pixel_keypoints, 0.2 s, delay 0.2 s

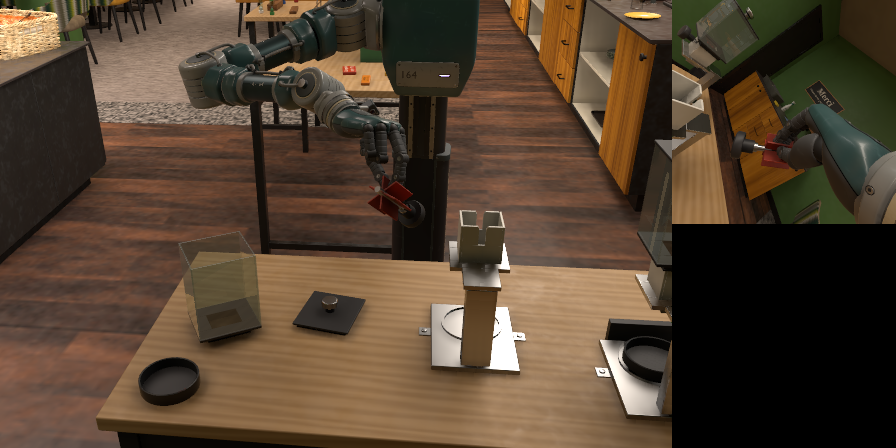R 85 -62 1048, 18 97 -19, 66 -26 -71, 0, tips 12 41 123, 24 51 125, 7 55 125, -10 43 56, -22 42 50. Base. Camera 749, -2 -89 -45

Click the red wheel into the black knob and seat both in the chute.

R538296477567403497576395497t504517494i498492497m499491495r500500501l500500500 B500500500
